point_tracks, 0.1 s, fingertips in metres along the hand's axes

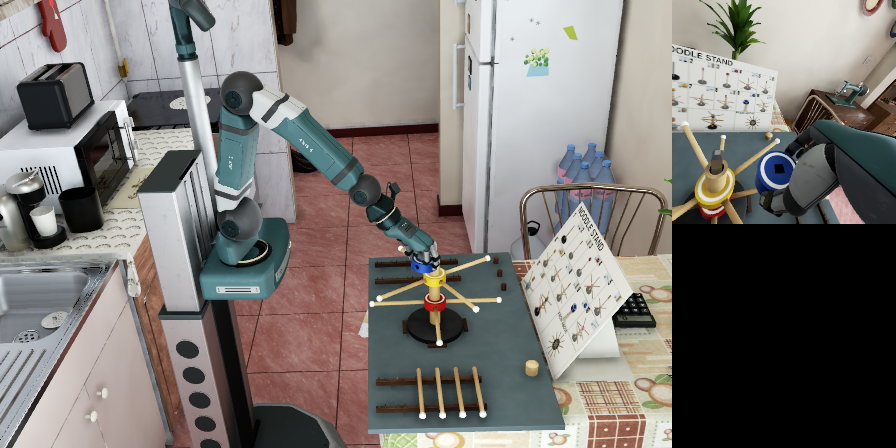R 211 92 1652, 25 68 68, 73 33 -60, 32, tips 16 14 124, 15 77 125, 6 44 63. Base. Camera 1192, -8 -87 -50
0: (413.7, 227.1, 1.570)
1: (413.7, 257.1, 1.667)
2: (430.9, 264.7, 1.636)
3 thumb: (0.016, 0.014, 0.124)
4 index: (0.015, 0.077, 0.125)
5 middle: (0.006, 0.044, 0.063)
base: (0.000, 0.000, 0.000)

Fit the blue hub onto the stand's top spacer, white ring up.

0: (419.4, 206.6, 1.588)
1: (423.9, 236.5, 1.684)
2: (436.5, 241.1, 1.662)
3 thumb: (0.016, 0.024, 0.123)
4 index: (0.016, 0.068, 0.124)
